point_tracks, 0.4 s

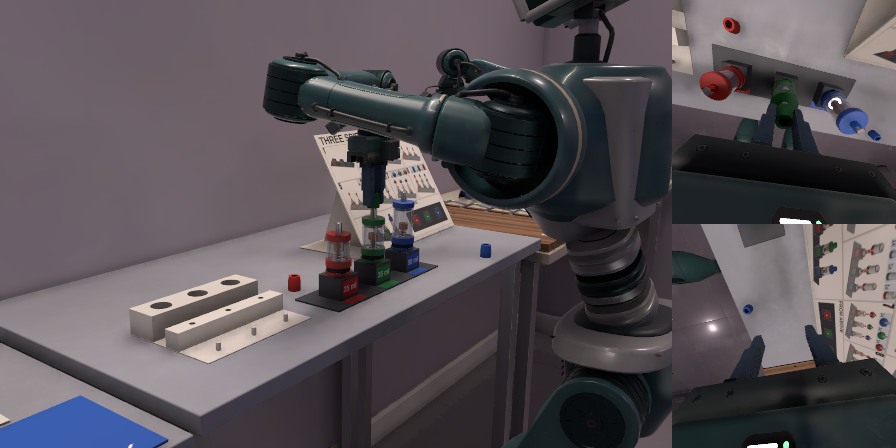R 257 -152 1535, 0 98 22, -80 -13 59, 57. L 71 -49 1288, -1 98 22, 61 -17 78, 22. Base. Camera 406, 0 -98 -22
0: (449.9, 102.4, 1.509)
1: (463.3, 157.3, 1.513)
2: (432.9, 154.7, 1.558)
10: (373.5, 134.2, 1.261)
11: (378.5, 195.9, 1.304)
12: (366.0, 199.0, 1.271)
base: (0.000, 0.000, 0.000)

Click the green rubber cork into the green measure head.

10: (373.6, 140.2, 1.264)
11: (375.4, 202.4, 1.298)
12: (369.4, 204.0, 1.282)
